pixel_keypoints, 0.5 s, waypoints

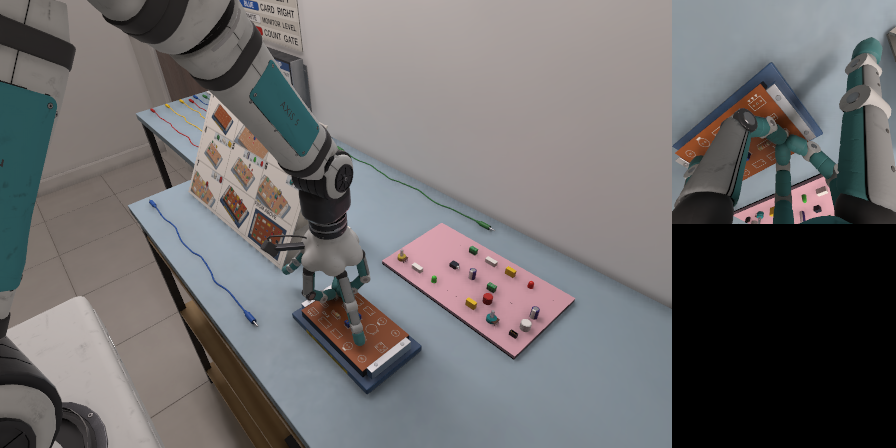R -1 124 762, 7 79 61, 79 -42 45, 3, tips 0 -9 133, 105 -34 136, 7 7 133, -7 7 133, -106 -35 134. Base. Camera 1403, -7 -79 -61

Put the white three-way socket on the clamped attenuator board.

R493526500492609498505597502t500499500i500500501m501501500r500501500l499500500 B500500500
